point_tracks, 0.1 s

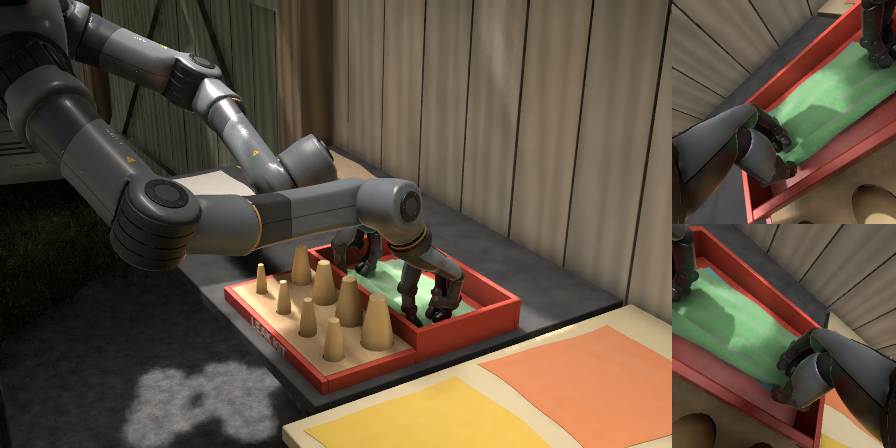R 136 140 1395, -12 94 33, 86 -7 51, 24, tips 17 27 124, 25 67 124, 6 66 124, -13 41 66. L 30 76 1549, -12 93 35, -85 9 -52, 23, tips 17 -27 124, 25 -67 124, 6 -67 124, -13 -40 66. Base. Camera 722, 0 -92 -40
0: (434.4, 241.4, 1.355)
1: (410.9, 314.8, 1.384)
2: (433.6, 311.4, 1.406)
3: (0.017, 0.027, 0.124)
4: (0.025, 0.067, 0.124)
5: (0.006, 0.066, 0.124)
6: (-0.013, 0.041, 0.066)
10: (361.3, 202.2, 1.507)
11: (341.7, 268.7, 1.538)
12: (362.8, 265.8, 1.560)
13: (0.017, -0.027, 0.124)
14: (0.025, -0.067, 0.124)
15: (0.006, -0.067, 0.124)
16: (-0.013, -0.040, 0.066)
base: (0.000, 0.000, 0.000)

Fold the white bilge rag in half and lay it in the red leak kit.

0: (433.3, 241.2, 1.354)
1: (409.7, 314.6, 1.383)
2: (432.5, 311.2, 1.405)
3: (0.017, 0.027, 0.123)
5: (0.006, 0.067, 0.124)
6: (-0.013, 0.040, 0.066)
10: (360.6, 201.2, 1.506)
11: (341.1, 267.8, 1.537)
12: (362.1, 265.0, 1.559)
14: (0.026, -0.067, 0.124)
